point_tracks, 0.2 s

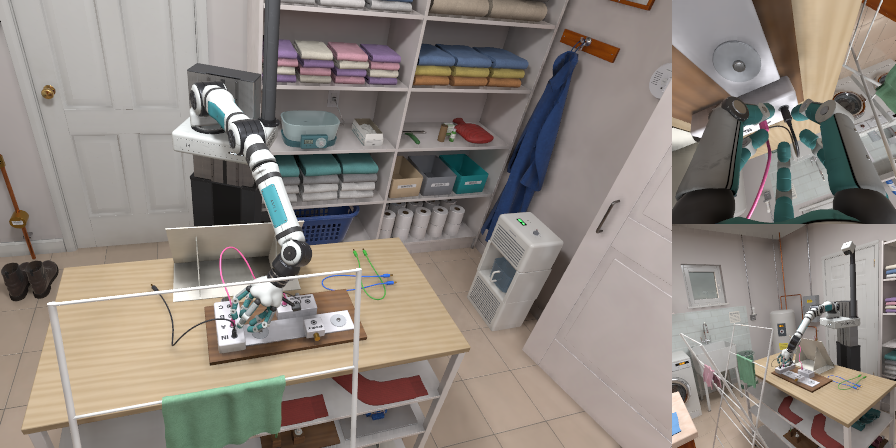R -261 276 1283, -60 77 19, -58 -27 -77, 43, tips 0 -32 147, 27 -9 147, 17 23 146, -17 23 147, -27 -9 147. Base. Camera 1096, 12 -81 -57
0: (268.1, 288.2, 1.260)
1: (252.0, 320.5, 1.307)
2: (235.7, 318.2, 1.259)
3: (0.000, -0.032, 0.147)
4: (0.027, -0.009, 0.147)
5: (0.017, 0.023, 0.146)
6: (-0.017, 0.023, 0.147)
7: (-0.027, -0.009, 0.147)
base: (0.000, 0.000, 0.000)

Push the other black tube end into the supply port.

0: (264.6, 275.1, 1.231)
1: (251.5, 307.9, 1.288)
2: (233.1, 306.7, 1.237)
4: (0.030, -0.010, 0.147)
5: (0.018, 0.025, 0.147)
6: (-0.018, 0.025, 0.147)
7: (-0.030, -0.010, 0.147)
